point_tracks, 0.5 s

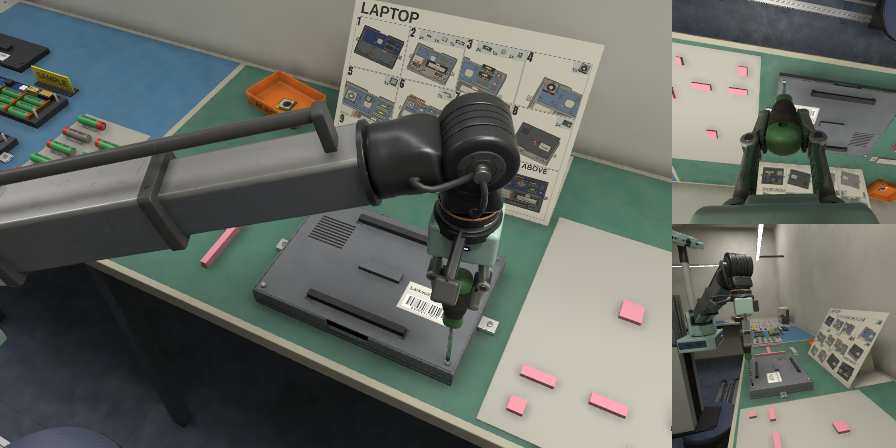R 143 79 751, 6 67 74, -95 -19 25, 31. Base. Camera 820, -6 -67 -74
0: (465.5, 221.6, 0.662)
1: (477.8, 294.7, 0.744)
2: (434.8, 285.5, 0.757)
base: (0.000, 0.000, 0.000)

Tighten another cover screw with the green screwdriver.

0: (469.8, 222.9, 0.664)
1: (469.1, 279.6, 0.764)
2: (450.1, 302.3, 0.743)
